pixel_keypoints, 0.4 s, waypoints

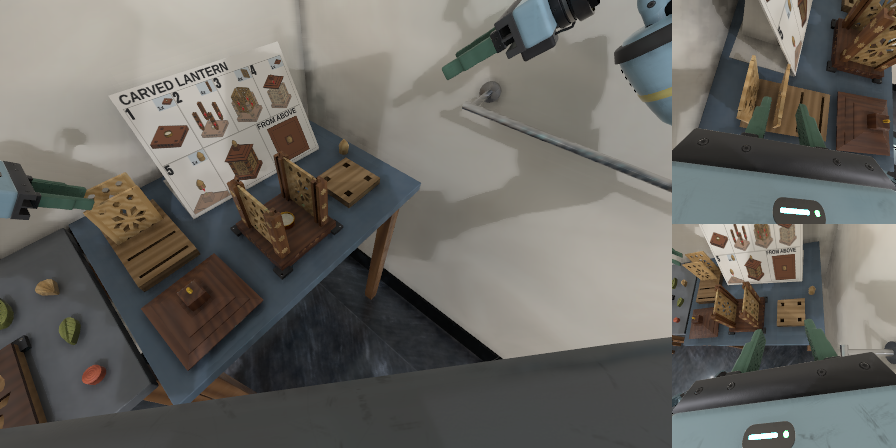R 191 -252 433, -60 13 79, 55 -65 52, 55. L -484 -50 528, 47 7 88, 72 54 -43, 36. Base. Head -7 52. Camera 550, 0 -62 -79

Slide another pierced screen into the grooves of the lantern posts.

R714169501 L154445517256474515245452514 B500500500 E502499
